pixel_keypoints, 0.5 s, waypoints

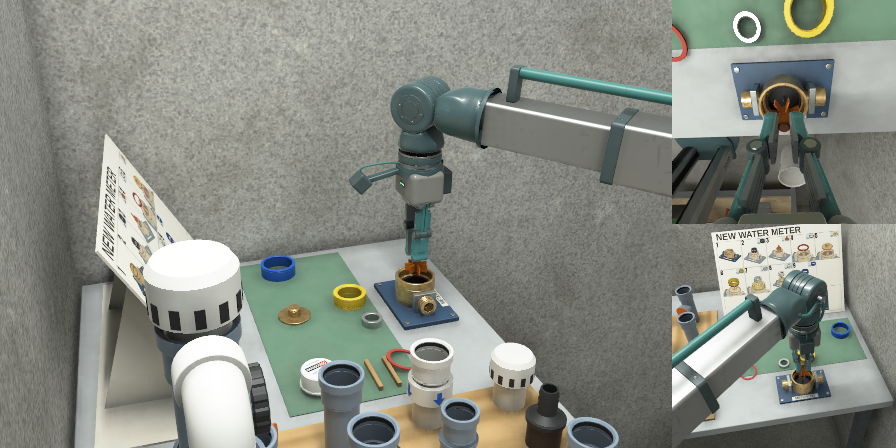R 125 37 1110, 1 91 41, -29 -39 87, 11. Camera 594, -1 -91 -42

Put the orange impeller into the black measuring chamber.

R581436503581549505575538501
